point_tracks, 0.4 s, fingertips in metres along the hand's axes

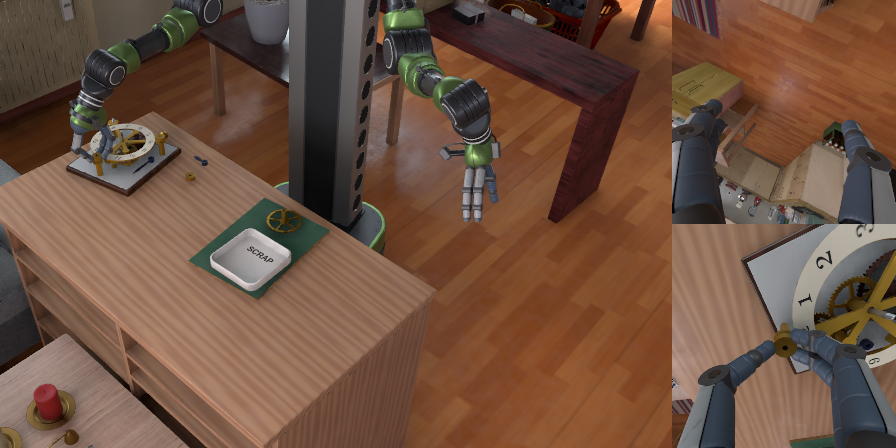R -614 -177 1935, -4 74 67, 70 -45 55, 15, tips 0 -17 144, 12 15 146, -12 15 145. L 309 -39 1585, 11 96 25, 47 -28 84, 126, tips 0 75 145, 12 -74 147, -12 -74 147. Base. Camera 2073, 4 -74 -67
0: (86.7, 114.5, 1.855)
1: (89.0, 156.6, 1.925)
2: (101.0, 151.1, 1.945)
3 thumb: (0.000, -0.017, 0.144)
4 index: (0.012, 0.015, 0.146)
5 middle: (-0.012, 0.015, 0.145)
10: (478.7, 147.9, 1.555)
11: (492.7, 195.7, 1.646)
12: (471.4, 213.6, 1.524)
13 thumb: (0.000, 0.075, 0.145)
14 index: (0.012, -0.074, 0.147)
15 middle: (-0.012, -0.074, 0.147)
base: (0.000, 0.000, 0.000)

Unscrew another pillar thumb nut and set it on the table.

0: (86.5, 114.1, 1.855)
1: (86.8, 154.6, 1.930)
2: (102.9, 152.2, 1.940)
3 thumb: (0.000, -0.020, 0.144)
4 index: (0.012, 0.018, 0.146)
5 middle: (-0.012, 0.018, 0.146)
10: (478.6, 147.8, 1.555)
11: (492.6, 195.6, 1.646)
12: (471.3, 213.5, 1.524)
